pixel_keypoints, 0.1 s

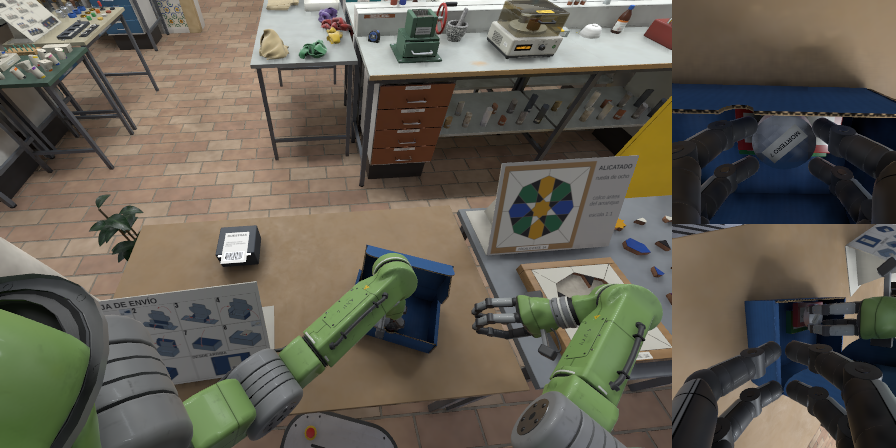R 336 227 681, -71 31 63, -66 -60 -44, 3, tips 18 -9 147, 18 9 146, -18 9 146, -18 -10 146. L 121 250 792, 2 57 82, -96 -23 18, 43, tips 19 30 146, 18 -29 146, -18 -29 146, -18 29 146. Base. Camera 840, 0 -62 -79

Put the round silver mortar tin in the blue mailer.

R700634500645647502639639497t500500500i500500500m500501500r500500500 L547603461526623468557636463t500513500i500486500m500486500r500514500 B500500500
